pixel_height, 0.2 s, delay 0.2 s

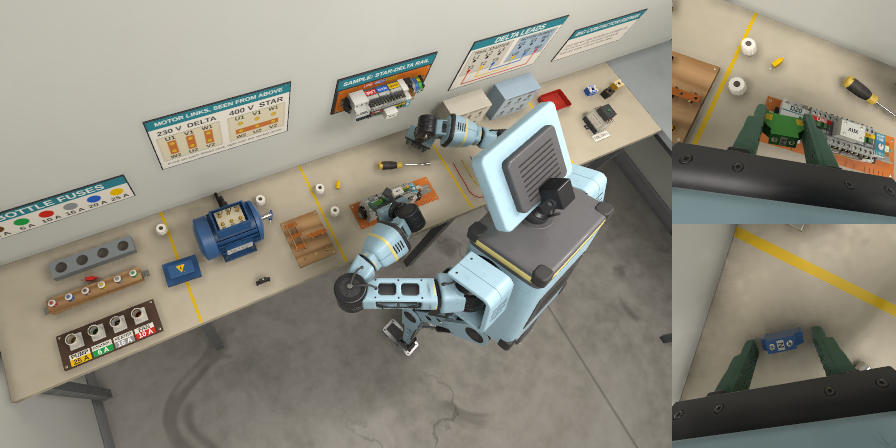R 560 1542 1060, 12 97 23, 89 0 -45, 64. L 344 1388 701, -34 73 59, 85 -2 53, 41. Base. Camera 1560, 13 91 40, 99 -14 0

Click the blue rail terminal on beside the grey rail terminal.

R415144018500500500467 L376202172500500500490 B500500500
